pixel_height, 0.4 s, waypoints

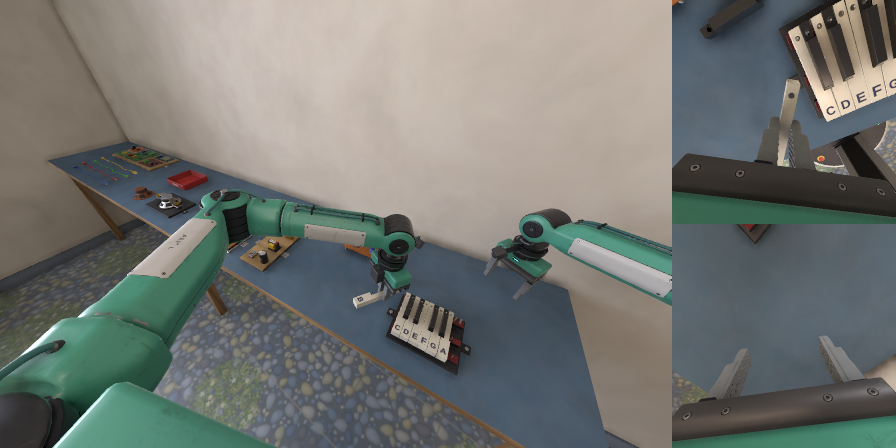R 479 528 409, -1 100 0, -42 -1 91, 80. L 131 526 373, -1 100 -1, 38 0 -93, 11. Base. Camera 626, 0 61 79, 100 0 0

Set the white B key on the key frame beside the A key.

R504280098500500499500 L420305100501465500489 B500500500
